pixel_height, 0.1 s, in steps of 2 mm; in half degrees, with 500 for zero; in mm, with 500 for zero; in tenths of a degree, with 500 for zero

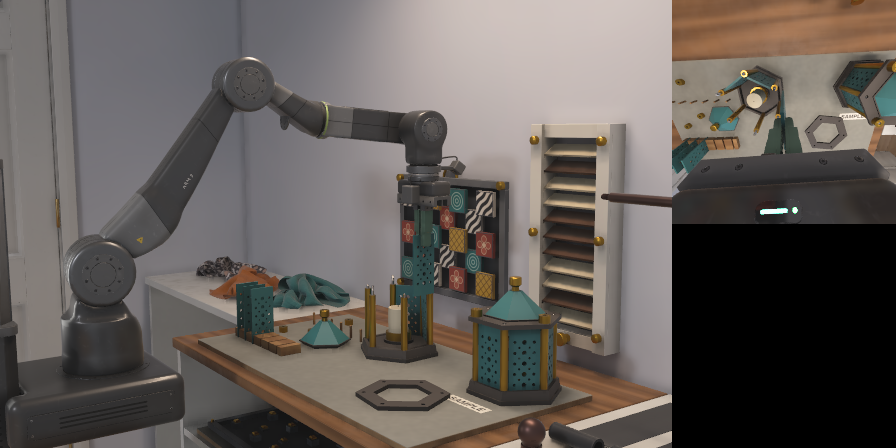R 174 243 1668, 0 100 0, 58 0 -81, 3. Base. Camera 1325, 0 12 99, 100 1 0

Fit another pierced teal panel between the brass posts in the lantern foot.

R423261518500500500497 B500500500
